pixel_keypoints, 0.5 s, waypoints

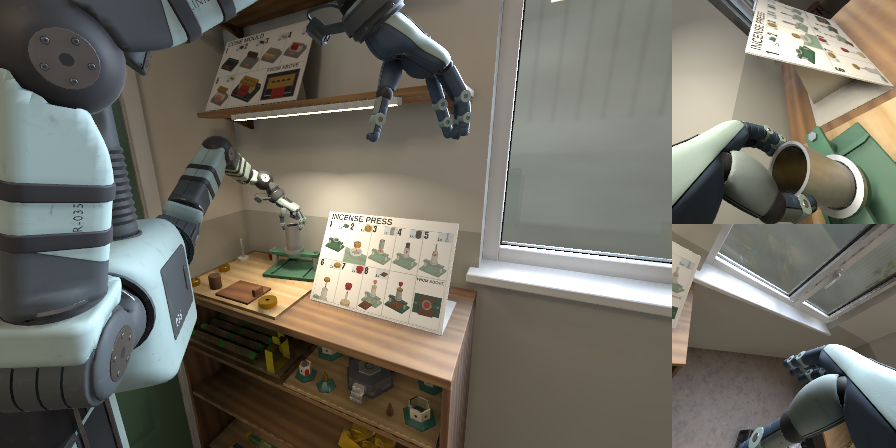R 91 -109 368, 4 96 26, 97 -10 21, 81, tips 13 -10 103, 18 89 104, 3 90 105, -11 90 102. L -164 11 1173, 4 96 26, -99 1 11, 48, tips 12 -9 104, 20 -70 105, 5 -69 105, -8 -36 47. Base. Camera 507, -5 -96 -26

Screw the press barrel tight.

R578187498536363498614358498 L453457496450503504461505488t504481498i499512499m500510498r500500500 B500500500
